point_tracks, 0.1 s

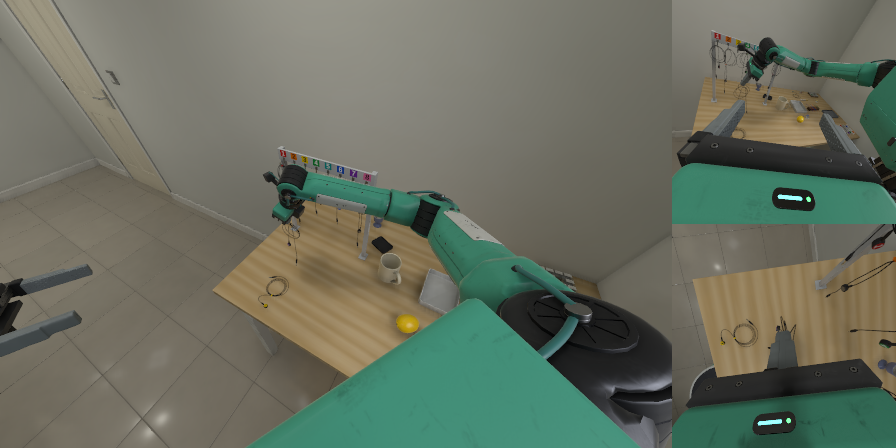R -166 -14 763, -26 45 85, 48 -71 52, 0. L -402 107 344, 79 -30 53, 61 41 -68, 110. Base. Head -29 44. Camera 782, 0 -72 -69
0: (289.3, 199.8, 0.661)
1: (284.4, 220.8, 0.758)
2: (287.9, 216.7, 0.768)
10: (-62.4, 336.9, 0.281)
11: (63.8, 322.6, 0.300)
12: (80.1, 269.2, 0.388)
base: (0.000, 0.000, 0.000)
head: (-0.502, 0.762)

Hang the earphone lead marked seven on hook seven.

0: (295.4, 190.0, 0.628)
1: (290.8, 212.7, 0.728)
2: (294.3, 208.4, 0.737)
10: (-62.4, 336.9, 0.280)
11: (63.9, 322.6, 0.300)
12: (80.2, 269.3, 0.388)
